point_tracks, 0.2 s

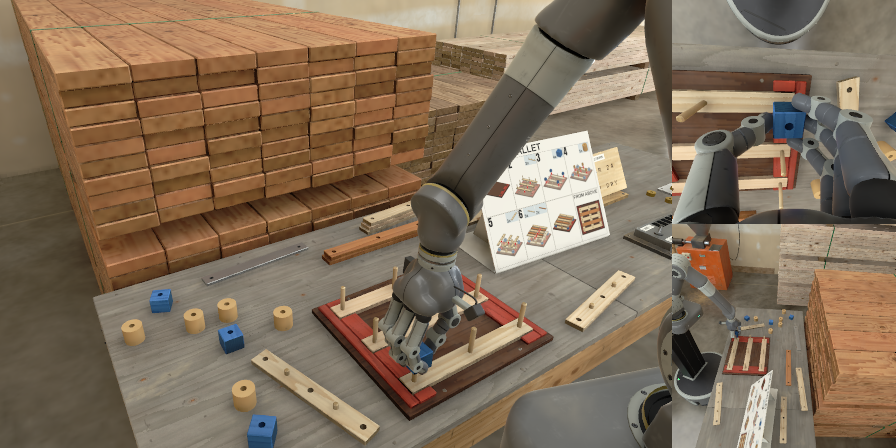R 146 217 856, -7 89 45, -85 18 -49, 34, tips 0 -24 175, 30 18 177, 0 33 179, -30 15 175. Base. Camera 701, 0 -88 -48
0: (429.1, 290.2, 0.803)
1: (430.3, 342.7, 0.870)
2: (406.5, 352.2, 0.843)
3: (0.000, -0.024, 0.175)
4: (0.030, 0.018, 0.177)
5: (0.000, 0.033, 0.179)
6: (-0.030, 0.015, 0.175)
base: (0.000, 0.000, 0.000)

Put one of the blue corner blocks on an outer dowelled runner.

0: (429.0, 297.8, 0.811)
1: (426.5, 350.7, 0.874)
2: (409.6, 357.6, 0.855)
3: (0.000, -0.011, 0.171)
4: (0.030, 0.020, 0.178)
5: (0.000, 0.008, 0.171)
